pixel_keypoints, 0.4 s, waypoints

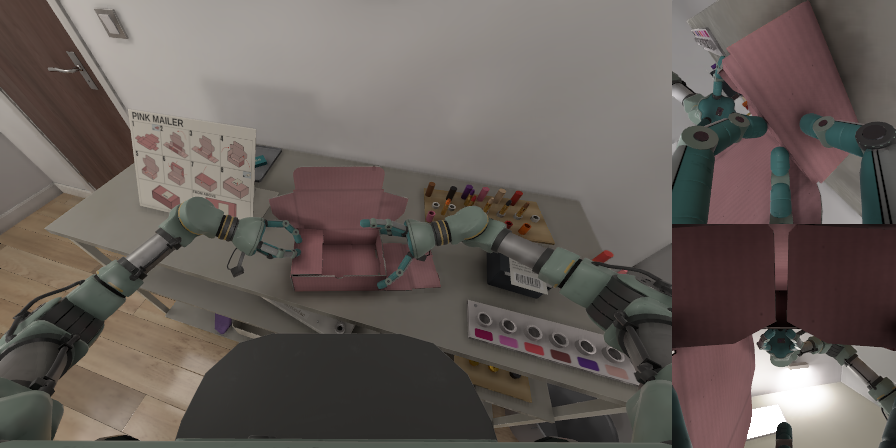R 89 57 643, -95 22 22, -14 34 -93, 142, tips 0 -98 137, 81 48 138, -81 47 139. L -107 63 656, 86 32 39, -51 57 65, 31, tips 0 24 144, 18 -15 145, -17 -14 145. Base. Head 0 49. Camera 615, 0 -66 -75

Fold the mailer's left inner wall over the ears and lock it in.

R583518503533514502534556501t499506504i495494504m505497503 L416523531458549523463539539t500499501i498506499m501505499 B500500500
